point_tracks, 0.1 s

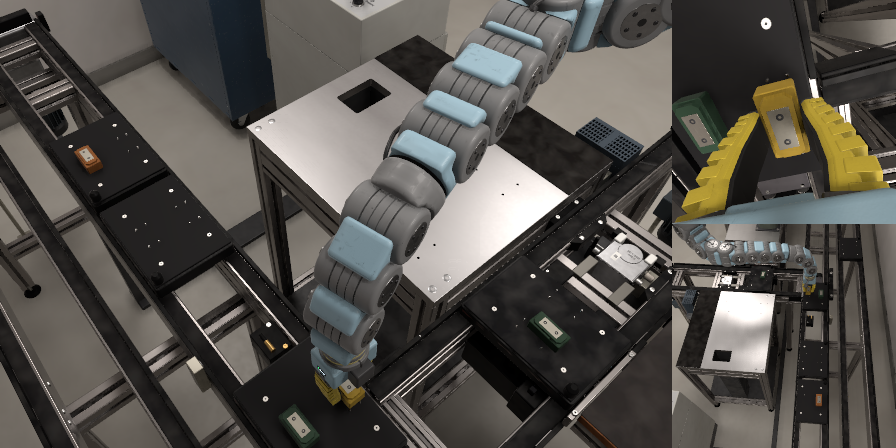R 13 249 904, 1 61 79, 77 -51 38, 29. Base. Camera 1800, -1 -61 -79
0: (343.1, 349.8, 0.809)
1: (331.1, 393.2, 0.895)
2: (355.2, 374.0, 0.913)
base: (0.000, 0.000, 0.000)

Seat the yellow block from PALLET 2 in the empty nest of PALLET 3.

0: (343.4, 353.7, 0.823)
1: (336.9, 391.6, 0.913)
2: (349.1, 381.8, 0.923)
